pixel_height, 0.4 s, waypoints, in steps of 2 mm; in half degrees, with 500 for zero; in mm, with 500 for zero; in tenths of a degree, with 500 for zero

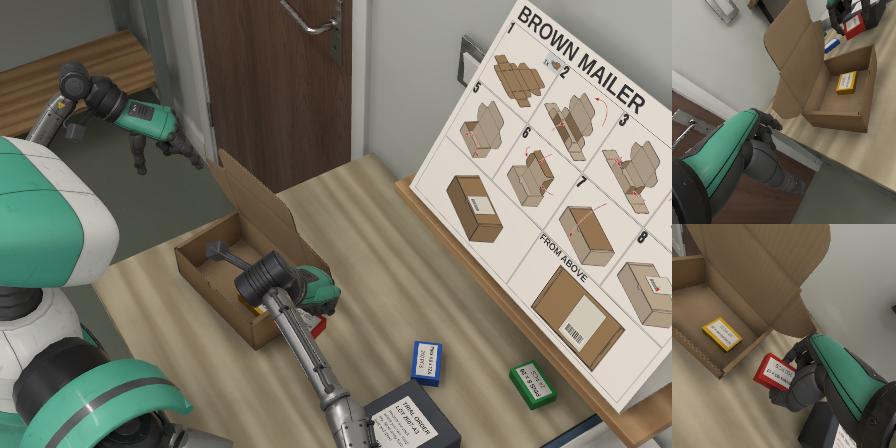R -60 1170 854, -4 100 -6, 58 7 81, 26, tips 15 18 124, 15 72 126, 7 45 63, -10 42 56, -22 42 51. L -298 1147 1167, 17 98 -1, -98 17 6, 62, tips 15 5 125, 15 -99 125, 6 -44 74, -10 -40 67, -21 -40 60. Base. Camera 2083, 0 74 67, 100 1 0

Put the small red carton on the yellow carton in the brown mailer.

R259277453506522495485t501516497i503484497m500500500r500500501l500500500 L169165468500500500501t500500500i500500500m500500500r500499499l500500501 B500500500
